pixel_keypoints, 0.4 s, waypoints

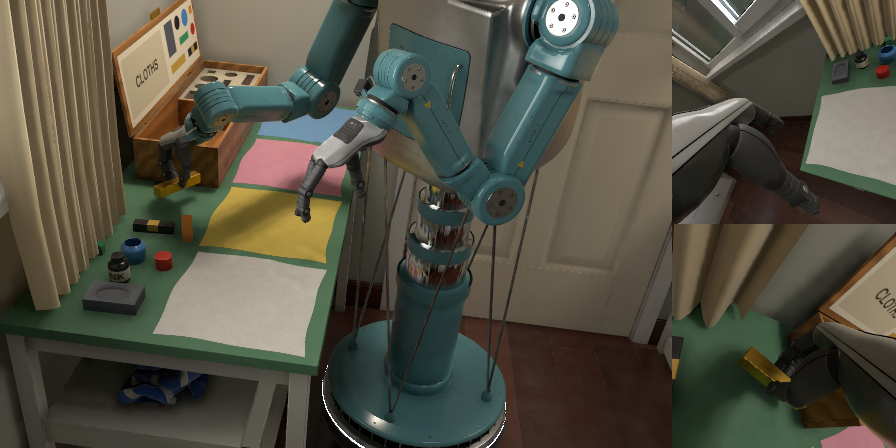R -333 -94 1492, -8 85 51, -76 -38 52, 16, tips 16 32 124, 22 63 125, 5 64 125. L -6 -36 1113, -7 85 52, 77 -28 57, 96, tips 15 12 123, 21 -106 124, 4 -106 125. Base. Camera 1493, 7 -85 -52

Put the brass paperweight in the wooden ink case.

R339294474344379478337375473t503528488i498480492m500489496 L501359500 B500500500
